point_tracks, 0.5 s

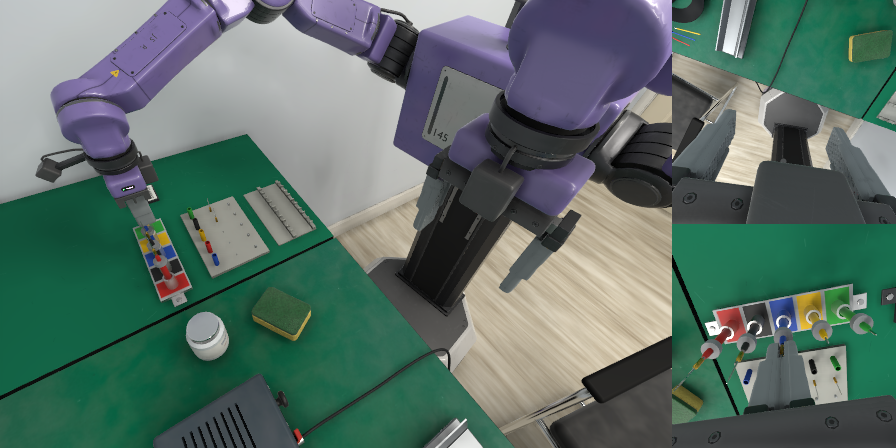R -355 -14 617, -7 67 74, -56 -64 52, 4. L 136 21 345, -8 67 74, -70 -57 44, 94. Base. Camera 600, 7 -67 -74
0: (116.9, 163.6, 0.528)
1: (145.3, 219.5, 0.611)
2: (141.9, 211.5, 0.623)
10: (523.5, 146.5, 0.256)
11: (421.6, 213.0, 0.370)
12: (517.9, 278.4, 0.320)
base: (0.000, 0.000, 0.000)

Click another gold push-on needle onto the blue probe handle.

0: (114.9, 159.8, 0.524)
1: (143.6, 216.0, 0.608)
2: (140.7, 209.2, 0.618)
10: (522.7, 146.8, 0.256)
11: (421.1, 213.2, 0.370)
12: (517.3, 278.7, 0.320)
